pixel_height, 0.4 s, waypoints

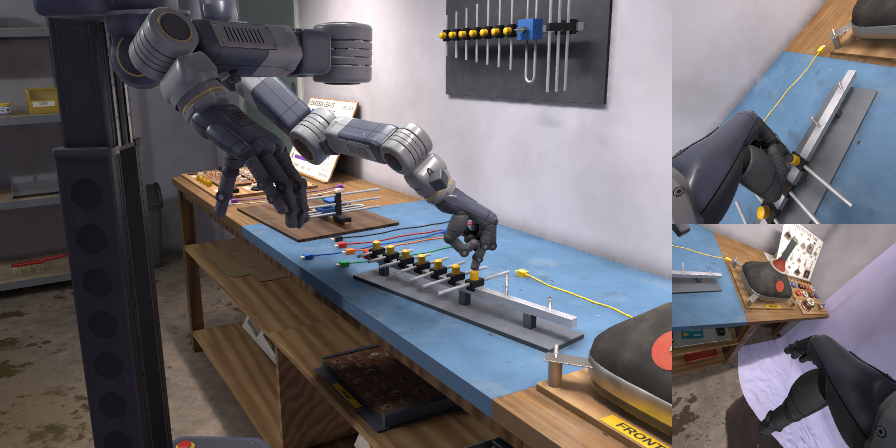R -103 188 822, 0 100 0, 91 0 -42, 96, tips 15 -12 123, 21 106 124, 4 106 125, -13 107 122, -28 104 102. L 230 362 1118, 1 100 -1, -99 1 -12, 0, tips 21 -44 80, 18 -45 124, 6 -44 75, -10 -40 66, -22 -39 60. Base. Camera 452, -1 24 97, 100 4 0

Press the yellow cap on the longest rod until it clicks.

R259211263 L473256102501499502500t500499500i500496502m500500500r500500500l500500500 B500500500
